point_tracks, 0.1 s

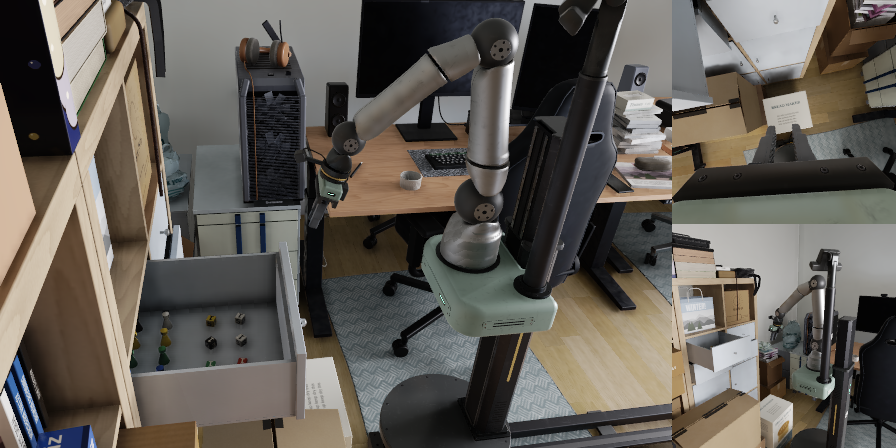R -53 -11 1405, -37 80 48, -7 -53 84, 23. Base. Camera 1770, 4 -84 -54
0: (331.1, 176.6, 1.348)
1: (313.3, 223.0, 1.387)
2: (312.6, 213.7, 1.423)
base: (0.000, 0.000, 0.000)

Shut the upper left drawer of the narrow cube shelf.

0: (338.8, 187.2, 1.305)
1: (316.4, 233.8, 1.341)
2: (315.3, 224.0, 1.377)
